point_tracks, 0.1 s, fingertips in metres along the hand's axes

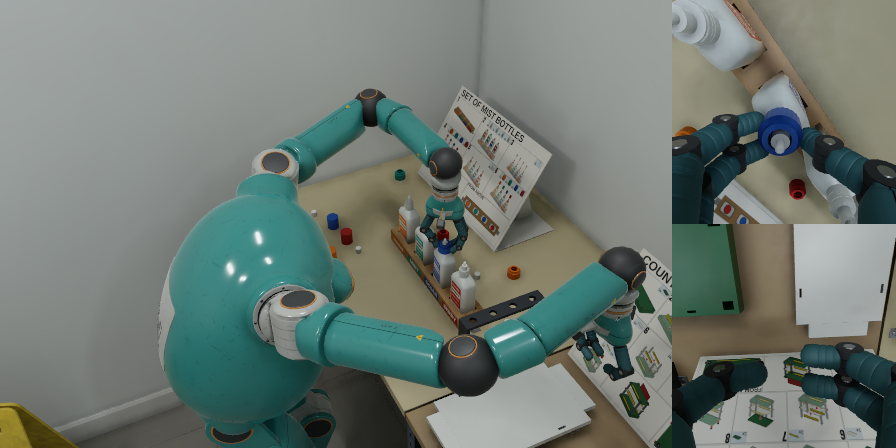R 478 254 1289, 8 78 63, -37 -56 74, 22, tips 0 -20 129, 12 19 131, -12 19 130. L 262 47 1725, 8 77 63, -95 -13 28, 22, tips 0 19 144, 12 -23 146, -12 -18 146. Base. Camera 2078, -8 -77 -63
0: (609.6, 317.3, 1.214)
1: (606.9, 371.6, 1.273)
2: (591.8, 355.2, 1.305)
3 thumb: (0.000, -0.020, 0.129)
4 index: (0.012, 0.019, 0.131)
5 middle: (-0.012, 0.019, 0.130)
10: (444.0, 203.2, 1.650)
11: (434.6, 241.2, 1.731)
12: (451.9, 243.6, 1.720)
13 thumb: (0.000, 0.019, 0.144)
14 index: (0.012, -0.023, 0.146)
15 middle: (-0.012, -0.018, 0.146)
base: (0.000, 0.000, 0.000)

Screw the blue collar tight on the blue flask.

0: (609.5, 317.4, 1.214)
1: (606.8, 371.7, 1.273)
2: (591.7, 355.2, 1.304)
3 thumb: (0.000, -0.021, 0.129)
5 middle: (-0.012, 0.019, 0.131)
10: (443.5, 202.9, 1.648)
11: (433.5, 240.9, 1.729)
12: (451.8, 243.5, 1.717)
13 thumb: (0.000, 0.021, 0.144)
14 index: (0.012, -0.025, 0.146)
15 middle: (-0.012, -0.020, 0.146)
